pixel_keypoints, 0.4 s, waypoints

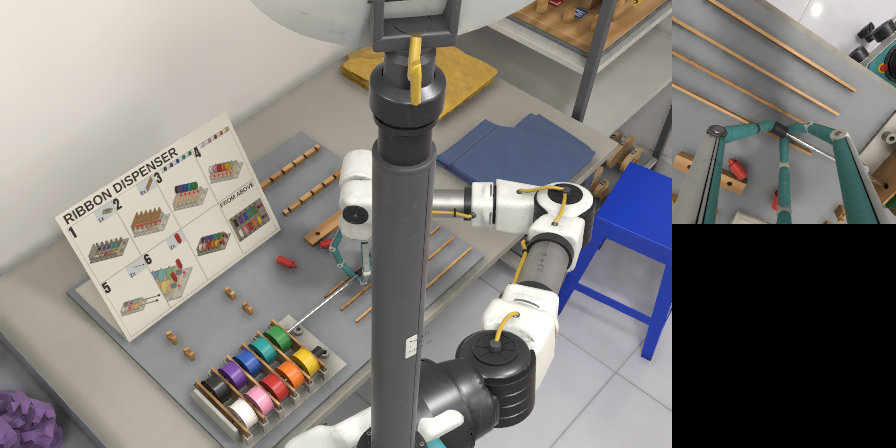R 46 105 1773, 0 67 74, -71 52 -48, 18, tips 0 -23 200, 10 6 200, -10 6 200. Base. Camera 1449, 0 -66 -75

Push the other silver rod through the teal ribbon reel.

R477569464482620464474629468t500512497i496491497m504491497 B500500500
